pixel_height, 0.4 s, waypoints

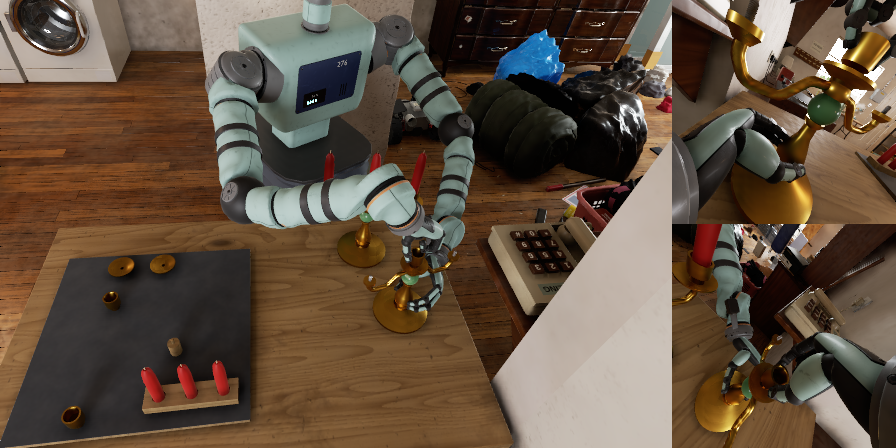R 200 602 531, 0 100 1, 99 0 17, 13, tips 8 21 105, 16 56 105, 5 38 58. L 204 739 532, -85 26 -47, -48 0 88, 32, tips 13 -15 105, 17 -59 105, 3 -60 106. Base. Camera 790, 5 71 71, 100 -7 0

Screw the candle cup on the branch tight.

R417253188500500500505t506495500i496505500m500500499 L405295051500500500485t500479495i500512497m500507498
